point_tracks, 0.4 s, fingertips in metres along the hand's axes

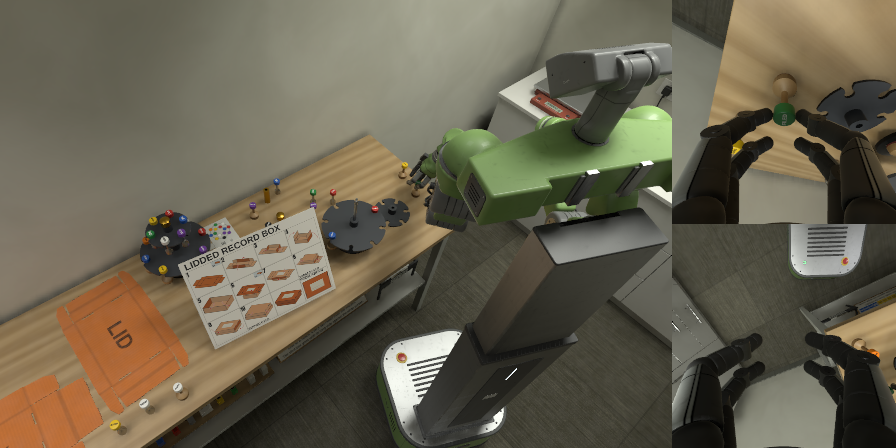R 636 -125 1566, -4 61 79, -97 16 -18, 46, tips 18 -31 146, 18 31 147, -18 31 147, -18 -31 147. L 298 -165 1726, -42 43 80, -37 72 -58, 24, tips 18 20 147, 18 -20 147, -18 -20 147, -18 20 147. Base. Camera 1324, 4 -61 -79
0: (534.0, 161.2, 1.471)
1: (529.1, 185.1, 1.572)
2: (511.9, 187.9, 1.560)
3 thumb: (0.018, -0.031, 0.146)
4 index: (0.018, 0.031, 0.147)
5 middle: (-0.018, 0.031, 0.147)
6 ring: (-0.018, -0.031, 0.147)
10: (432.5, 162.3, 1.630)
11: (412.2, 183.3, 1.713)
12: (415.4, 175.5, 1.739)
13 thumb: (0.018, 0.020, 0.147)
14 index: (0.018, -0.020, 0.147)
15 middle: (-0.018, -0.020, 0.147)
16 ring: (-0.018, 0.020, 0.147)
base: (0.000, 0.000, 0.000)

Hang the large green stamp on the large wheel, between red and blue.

0: (534.0, 161.3, 1.471)
1: (529.2, 185.1, 1.571)
2: (511.9, 188.0, 1.560)
10: (432.6, 159.7, 1.621)
11: (413.0, 179.0, 1.710)
12: (414.6, 175.1, 1.723)
13 thumb: (0.018, -0.007, 0.134)
14 index: (0.018, 0.018, 0.127)
15 middle: (-0.018, 0.016, 0.127)
16 ring: (-0.018, -0.016, 0.128)
